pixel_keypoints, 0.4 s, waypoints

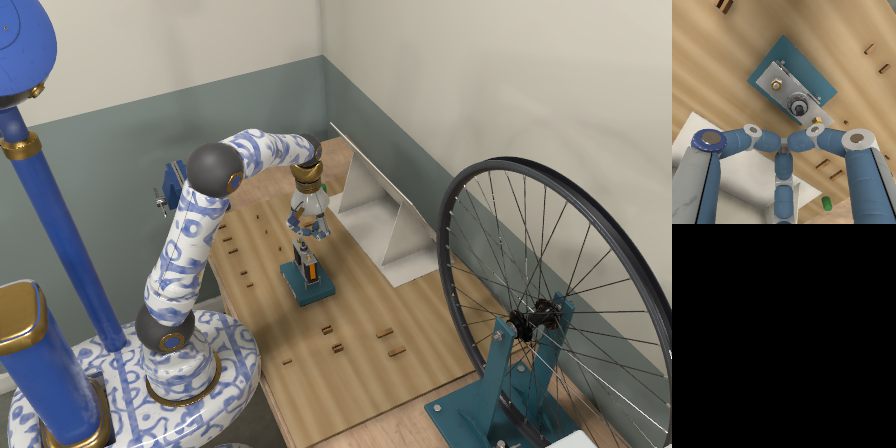R -56 25 1449, 5 75 66, -61 -50 62, 9, tips 0 -12 132, 11 6 132, -11 6 132. Base. Camera 1140, -4 -75 -66

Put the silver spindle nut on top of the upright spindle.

R463456491470515494463511488t500502499i496498498m504498498 B500500500
